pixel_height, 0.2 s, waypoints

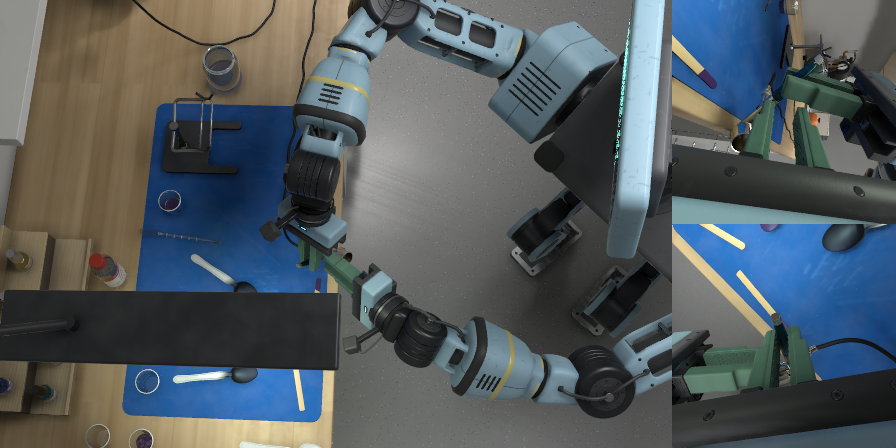R -92 1401 384, -8 91 -41, -79 19 58, 10. L -54 1407 379, -70 23 68, 3 -94 35, 21. Camera 1484, -3 95 31, 100 3 0

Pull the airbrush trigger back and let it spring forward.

R309259083500500500490 L345273090500497500500
